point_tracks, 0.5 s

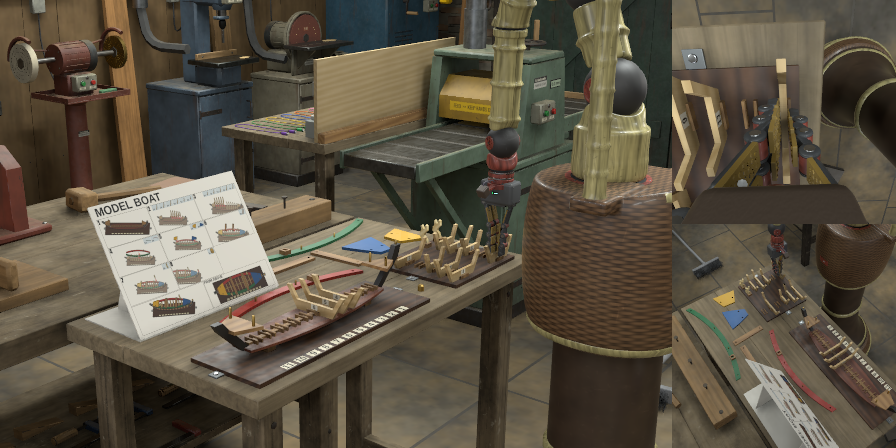R 414 61 2515, 0 96 29, 78 18 -61, 7. Camera 828, 0 -96 -29
0: (498.9, 201.7, 2.481)
1: (492.2, 245.9, 2.524)
2: (501.5, 248.0, 2.507)

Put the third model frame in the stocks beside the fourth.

0: (495.6, 183.8, 2.454)
1: (489.9, 229.1, 2.495)
2: (497.0, 230.4, 2.484)
